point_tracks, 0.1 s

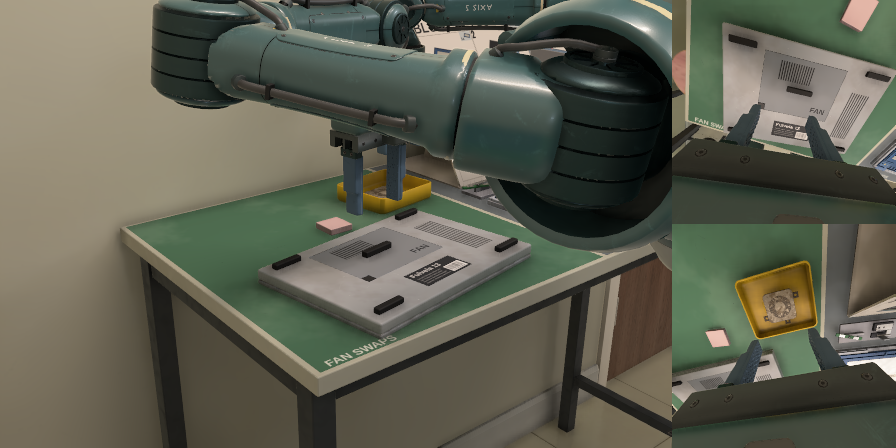R 103 -131 1213, 1 93 37, 74 -26 62, 65. L 49 -34 952, 1 93 37, 71 -27 65, 63. Base. Camera 425, -2 -93 -36
0: (400.9, 65.5, 1.169)
1: (380.6, 146.1, 1.187)
2: (417.4, 136.1, 1.240)
10: (374.7, 101.4, 0.908)
11: (395.8, 188.1, 0.979)
12: (351.0, 204.4, 0.925)
base: (0.000, 0.000, 0.000)

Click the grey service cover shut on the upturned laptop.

0: (401.8, 64.4, 1.168)
1: (381.5, 145.2, 1.185)
2: (418.3, 135.2, 1.238)
10: (374.7, 100.1, 0.907)
11: (395.8, 187.1, 0.978)
12: (351.0, 203.3, 0.923)
